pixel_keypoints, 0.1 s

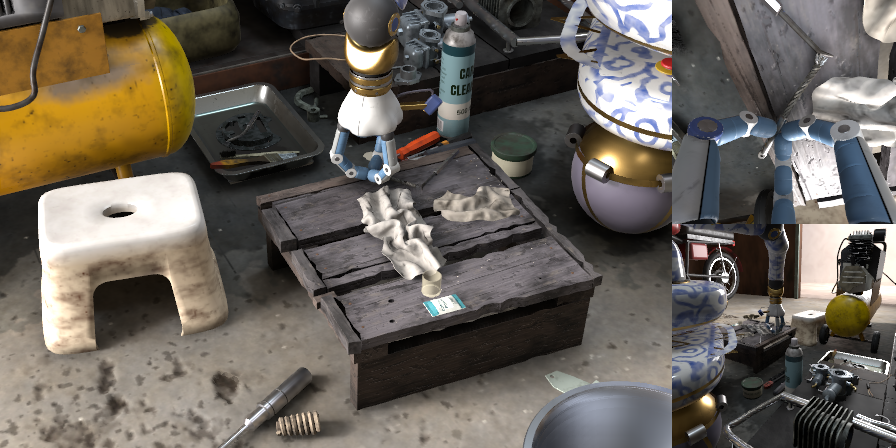R 50 -70 1477, 1 81 59, -39 54 -74, 5, tips 0 -17 133, 6 3 134, -7 3 134. Camera 949, 0 -81 -59

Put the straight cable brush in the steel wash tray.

R533301491535404490529415492t500506497i494498495m506498495
